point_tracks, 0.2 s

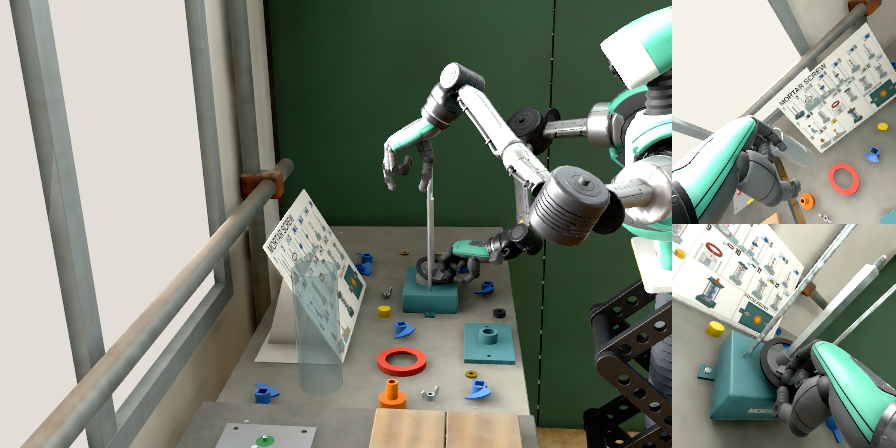R 280 135 1867, -33 78 53, -77 -55 34, 0, tips 18 35 106, 19 56 108, 6 44 66, -10 42 59, -21 40 54. L 136 -76 1463, 5 95 32, 97 4 -25, 27, tips 15 -18 124, 15 -76 125, 6 -43 74, -10 -40 66, -21 -39 60. Base. Camera 795, -5 -95 -32
0: (470.6, 240.5, 1.804)
1: (453.1, 280.8, 1.864)
2: (446.4, 276.1, 1.871)
3: (0.018, 0.035, 0.106)
4: (0.019, 0.056, 0.108)
5: (0.006, 0.044, 0.066)
6: (-0.010, 0.042, 0.059)
7: (-0.021, 0.040, 0.054)
10: (405.3, 120.8, 1.425)
11: (418.7, 183.3, 1.457)
12: (394.2, 182.7, 1.469)
13: (0.015, -0.018, 0.124)
14: (0.015, -0.076, 0.125)
15: (0.006, -0.043, 0.074)
16: (-0.010, -0.040, 0.066)
17: (-0.021, -0.039, 0.060)
base: (0.000, 0.000, 0.000)

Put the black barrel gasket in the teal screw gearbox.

0: (470.5, 241.0, 1.804)
1: (453.1, 281.3, 1.864)
2: (446.4, 276.6, 1.871)
3: (0.018, 0.038, 0.105)
4: (0.019, 0.052, 0.106)
10: (405.3, 120.8, 1.425)
11: (418.8, 183.3, 1.457)
12: (394.1, 182.7, 1.469)
13: (0.014, -0.017, 0.125)
15: (0.007, -0.043, 0.075)
